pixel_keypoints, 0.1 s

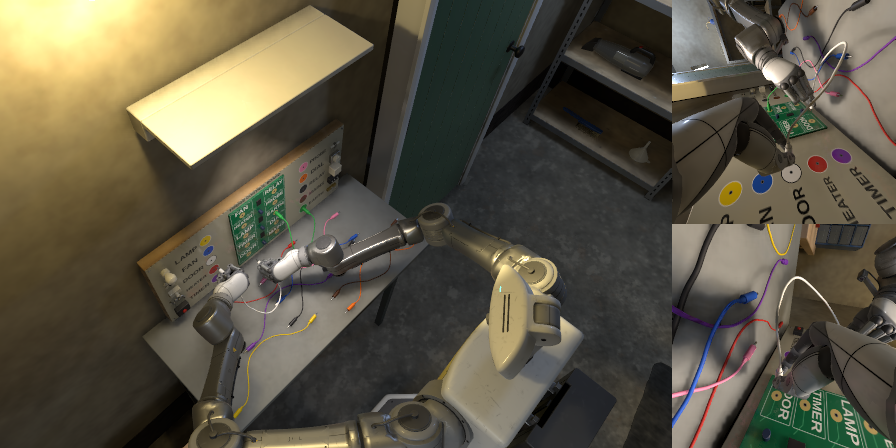R -231 132 1604, -74 -15 65, -57 66 -49, 0, tips 17 39 135, 17 61 136, 7 49 67, -11 47 60. L -321 145 1457, -53 -32 79, -81 46 -36, 0, tips 17 -39 134, 17 -61 136, 7 -48 67, -11 -47 60. Base. Camera 1492, 6 -55 -83

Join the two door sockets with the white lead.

R447566504424552504420559504t503521492i504480492m500500500r500500500 L400591506382568505388563505t503482494i503516494r500500500 B500500500
